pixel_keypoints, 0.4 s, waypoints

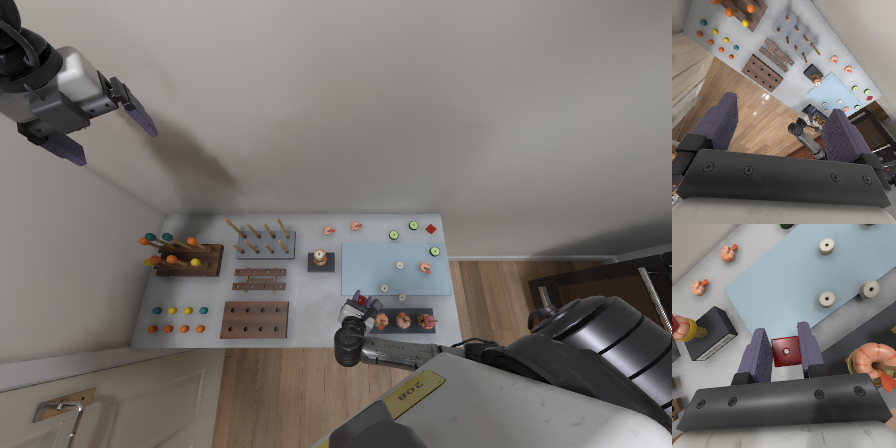R 83 240 777, 30 -44 85, 88 47 -6, 31. L -333 -129 360, 0 36 93, 86 -47 18, 94. Base. Head -30 69. Camera 926, 0 -36 -93

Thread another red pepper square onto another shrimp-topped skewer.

R538668367538613391551623389 L176247501 B500500500 E504498
